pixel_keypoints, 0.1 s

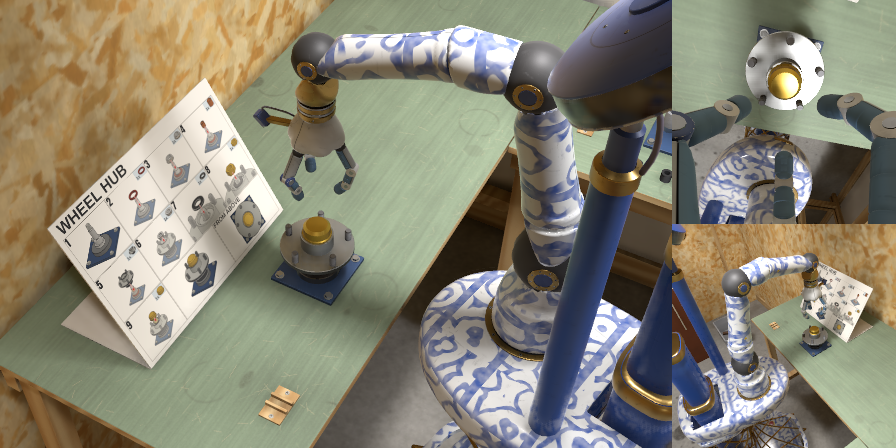R -32 -70 1620, -2 69 73, 72 -49 48, 61, tips 0 -38 146, 34 20 146, -33 19 146. Base. Camera 2203, 0 -69 -73

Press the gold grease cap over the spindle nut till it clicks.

done
